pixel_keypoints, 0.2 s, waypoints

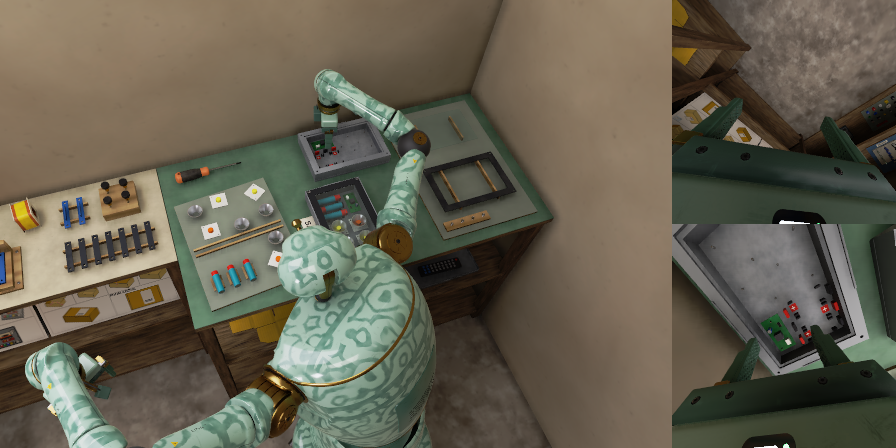R -25 -277 1669, -4 53 85, 5 85 -53, 72. L -556 385 1214, -4 53 85, -56 69 -46, 110. Base. Camera 2138, 5 -53 -85

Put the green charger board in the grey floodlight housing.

R500330493504355494493389492 L235729500 B500500500
